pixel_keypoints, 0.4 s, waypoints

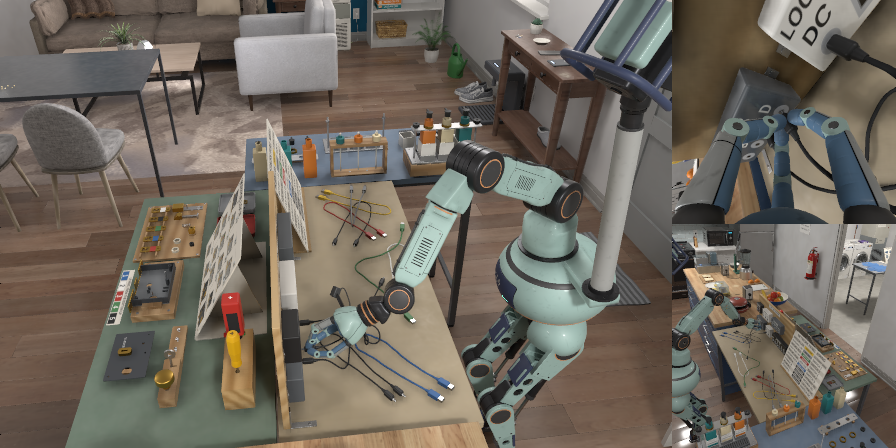R -61 299 1377, -84 52 18, 52 65 55, 4, tips 0 -5 143, 12 7 146, -10 2 145. Base. Camera 1965, -2 -82 -57

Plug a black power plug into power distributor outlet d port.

R512646500468676498475687502t500515490i472484479m527488480 B500500500
